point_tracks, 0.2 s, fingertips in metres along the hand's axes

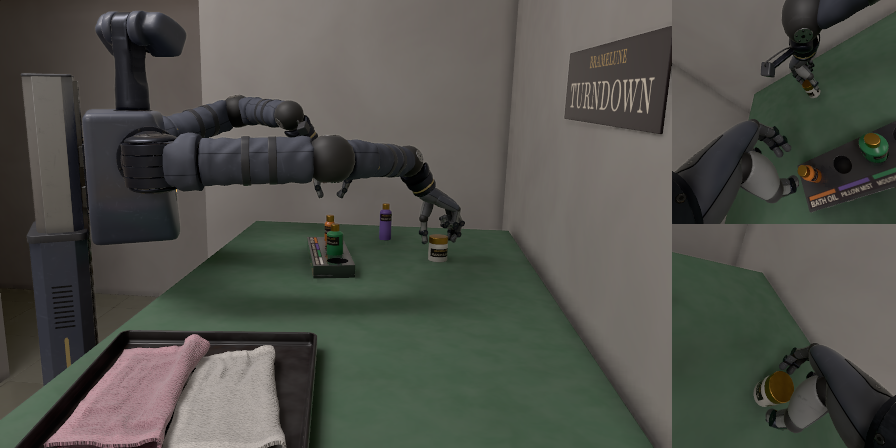R 255 33 1484, -1 98 21, 92 -7 38, 61, tips 15 9 124, 24 85 126, 7 85 125, -10 40 66, -22 39 60. L -14 -81 1534, -1 98 22, -97 4 -22, 36, tips 15 -21 124, 24 -72 126, 6 -72 125, -10 -40 66, -21 -39 60. Base. Camera 404, 1 -98 -21
0: (439.8, 188.6, 1.458)
1: (423.4, 237.7, 1.468)
2: (451.4, 235.0, 1.499)
3 thumb: (0.015, 0.009, 0.124)
4 index: (0.024, 0.085, 0.126)
5 middle: (0.007, 0.085, 0.125)
6 ring: (-0.010, 0.040, 0.066)
7 little: (-0.022, 0.039, 0.060)
10: (330.2, 144.7, 1.508)
11: (319.2, 191.8, 1.528)
12: (340.3, 191.2, 1.540)
13 thumb: (0.015, -0.021, 0.124)
14 index: (0.024, -0.072, 0.126)
15 middle: (0.006, -0.072, 0.125)
16 ring: (-0.010, -0.040, 0.066)
17 little: (-0.021, -0.039, 0.060)
base: (0.000, 0.000, 0.000)

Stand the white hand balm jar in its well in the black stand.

0: (439.7, 188.6, 1.458)
1: (425.3, 237.4, 1.471)
2: (449.3, 235.2, 1.497)
3 thumb: (0.015, 0.015, 0.124)
4 index: (0.024, 0.080, 0.126)
5 middle: (0.007, 0.081, 0.125)
7 little: (-0.021, 0.039, 0.059)
10: (330.2, 144.7, 1.508)
11: (319.1, 191.8, 1.528)
12: (340.3, 191.2, 1.540)
14 index: (0.024, -0.073, 0.126)
16 ring: (-0.010, -0.041, 0.065)
17 little: (-0.022, -0.040, 0.059)
